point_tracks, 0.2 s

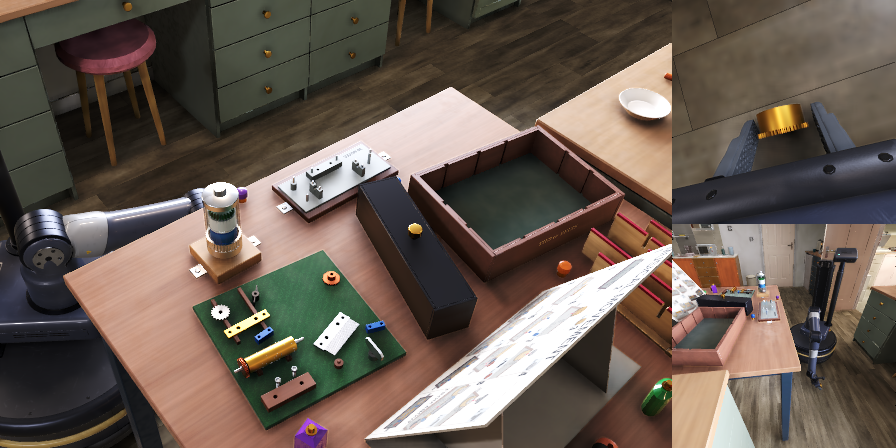R -307 225 2165, -33 33 89, 80 -40 45, 58. Base. Camera 1745, 5 -70 -72
0: (246.4, 284.6, 2.059)
1: (227.5, 299.5, 2.147)
2: (248.7, 288.5, 2.182)
base: (0.000, 0.000, 0.000)

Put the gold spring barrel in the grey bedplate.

0: (242.7, 278.7, 2.064)
1: (227.1, 299.1, 2.148)
2: (248.2, 288.0, 2.183)
